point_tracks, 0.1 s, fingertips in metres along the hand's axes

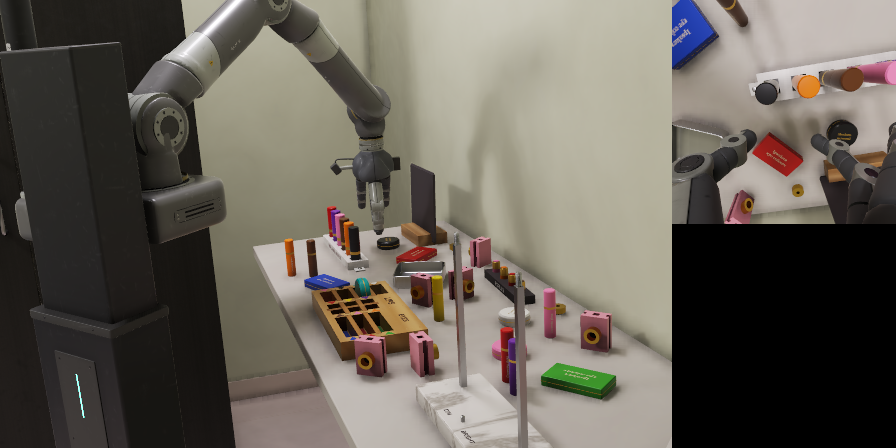R 100 -10 2003, 8 96 26, -2 -26 97, 70, tips 0 -48 176, 30 125 157, 0 46 178, -30 125 157. Base. Camera 593, -8 -97 -24
0: (372.6, 170.9, 1.972)
1: (377.4, 223.8, 1.960)
2: (374.9, 214.5, 2.046)
3 thumb: (0.000, -0.048, 0.176)
4 index: (0.030, 0.125, 0.157)
5 middle: (0.000, 0.046, 0.178)
6 ring: (-0.030, 0.125, 0.157)
base: (0.000, 0.000, 0.000)

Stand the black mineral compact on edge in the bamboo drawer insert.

0: (365.7, 171.1, 2.018)
1: (378.5, 221.3, 2.004)
2: (376.6, 212.4, 2.091)
